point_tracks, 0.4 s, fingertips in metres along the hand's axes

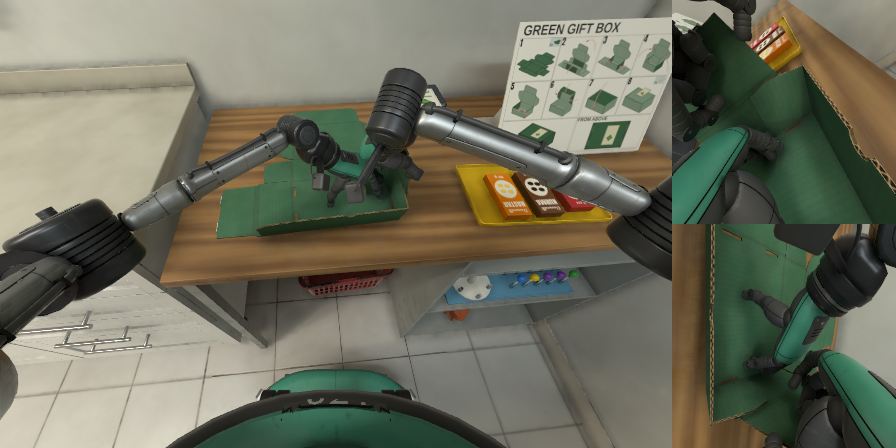R 121 -103 505, 64 27 72, -61 -39 69, 33, tips 18 13 109, 15 80 110, 6 44 74, -10 40 66, -22 39 60. L 45 -60 610, 3 55 83, -97 21 -10, 96, tips 15 12 122, 21 -106 124, 5 -99 126, -13 -107 122, -28 -104 102. Base. Head 0 49. Camera 480, 0 -58 -82
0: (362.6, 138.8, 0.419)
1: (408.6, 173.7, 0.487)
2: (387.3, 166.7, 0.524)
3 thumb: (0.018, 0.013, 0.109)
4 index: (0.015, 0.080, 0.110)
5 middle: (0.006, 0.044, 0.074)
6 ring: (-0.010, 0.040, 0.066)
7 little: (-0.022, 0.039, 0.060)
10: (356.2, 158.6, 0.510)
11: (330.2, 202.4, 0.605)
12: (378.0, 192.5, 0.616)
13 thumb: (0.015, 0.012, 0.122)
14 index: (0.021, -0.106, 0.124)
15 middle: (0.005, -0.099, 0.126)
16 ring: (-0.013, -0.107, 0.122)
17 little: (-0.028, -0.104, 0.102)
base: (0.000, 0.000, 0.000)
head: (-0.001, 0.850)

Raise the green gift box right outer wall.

0: (362.4, 137.3, 0.422)
1: (407.5, 172.0, 0.491)
2: (387.6, 165.5, 0.526)
3 thumb: (0.014, 0.016, 0.108)
5 middle: (0.006, 0.044, 0.075)
6 ring: (-0.010, 0.040, 0.065)
7 little: (-0.021, 0.040, 0.060)
10: (355.3, 165.8, 0.527)
11: (328.6, 207.6, 0.618)
12: (375.3, 199.1, 0.633)
13 thumb: (0.015, 0.008, 0.122)
15 middle: (0.004, -0.112, 0.126)
